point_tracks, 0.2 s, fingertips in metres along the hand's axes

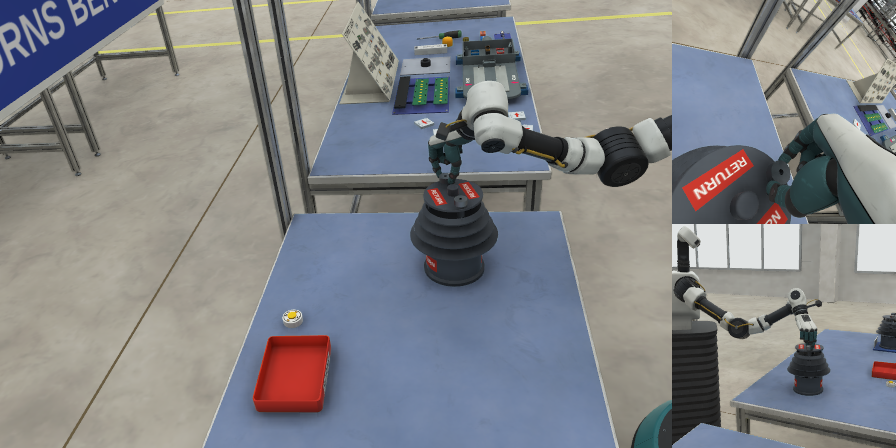R 244 -108 1364, 12 82 56, -58 -39 71, 11, tips 16 29 124, 15 66 125, 6 44 68, -10 40 61, -21 40 55. Base. Camera 923, -12 -82 -56
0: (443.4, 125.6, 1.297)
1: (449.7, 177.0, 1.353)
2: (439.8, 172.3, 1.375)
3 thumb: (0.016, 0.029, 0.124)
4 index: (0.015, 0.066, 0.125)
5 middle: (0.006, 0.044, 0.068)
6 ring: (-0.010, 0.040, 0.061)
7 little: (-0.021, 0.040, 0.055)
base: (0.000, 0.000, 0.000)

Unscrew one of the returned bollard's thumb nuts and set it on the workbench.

0: (443.1, 125.0, 1.297)
1: (448.8, 174.6, 1.360)
2: (440.1, 173.5, 1.369)
3 thumb: (0.016, 0.044, 0.120)
4 index: (0.017, 0.052, 0.121)
5 middle: (0.006, 0.044, 0.066)
6 ring: (-0.010, 0.040, 0.059)
7 little: (-0.021, 0.040, 0.054)
